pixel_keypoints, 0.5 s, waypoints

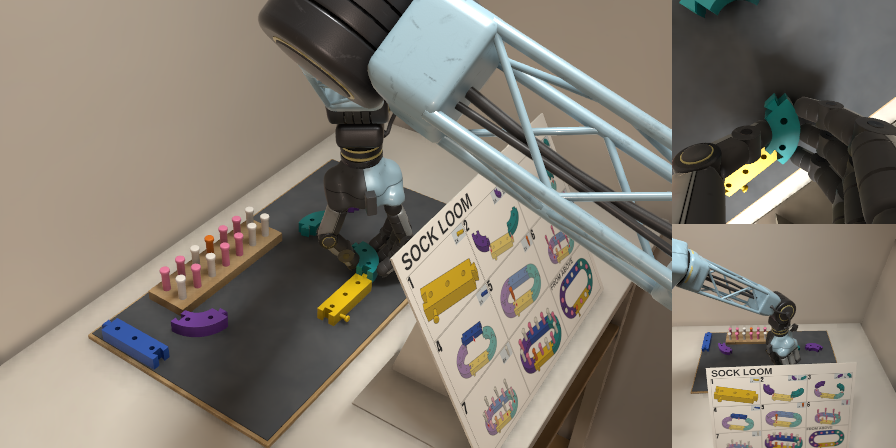R 48 46 1247, 6 80 60, 98 -15 9, 25, tips 0 -23 175, 30 19 176, 0 25 178, -30 19 176. Base. Camera 823, 2 -81 -59

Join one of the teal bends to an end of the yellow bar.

R526461508518557507543552507t500499500i500501500m500501500r500501500
